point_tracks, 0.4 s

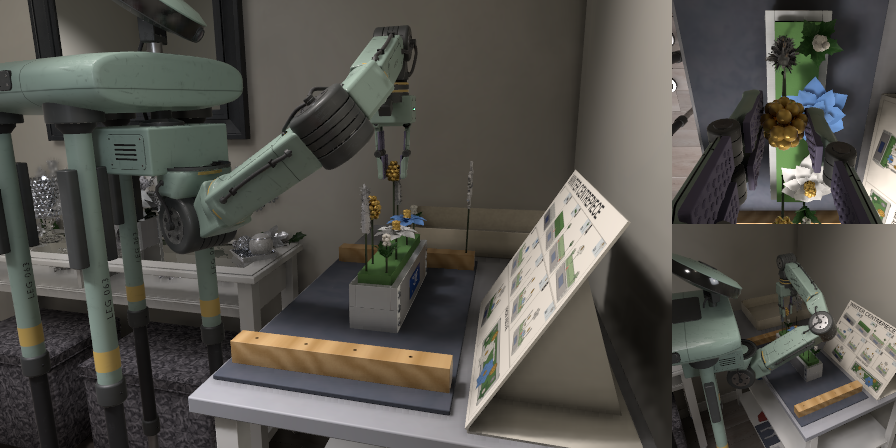R 119 -113 1063, 3 97 23, 95 4 -31, 29. Base. Camera 383, -3 -97 -22
0: (392.1, 109.0, 1.035)
1: (380.8, 168.3, 1.070)
2: (404.1, 168.5, 1.055)
base: (0.000, 0.000, 0.000)

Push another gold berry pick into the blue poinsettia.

0: (392.2, 120.7, 1.042)
1: (384.0, 179.3, 1.074)
2: (401.1, 179.6, 1.063)
